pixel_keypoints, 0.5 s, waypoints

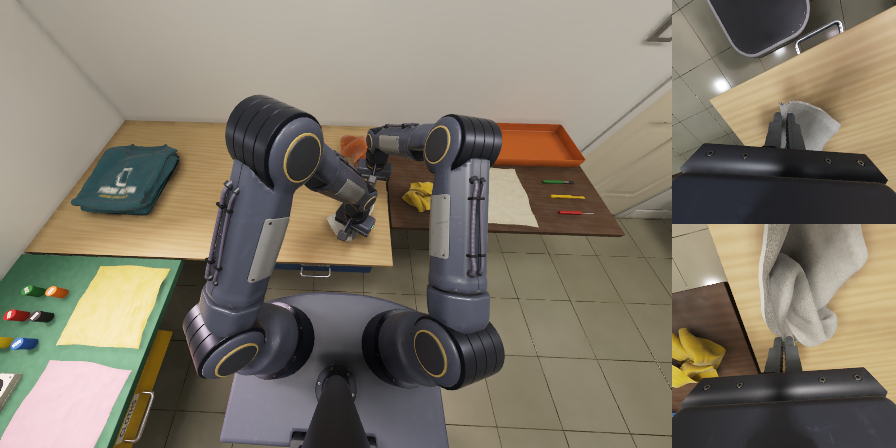R 127 -136 854, -2 49 87, -99 -14 6, 4. L 55 34 758, -1 48 87, -85 -47 25, 6. Base. Head 3 60. Camera 1544, 0 -49 -87

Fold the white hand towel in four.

R539395446535432452531431453 L513470440505499450516505447 B500500500 E501500
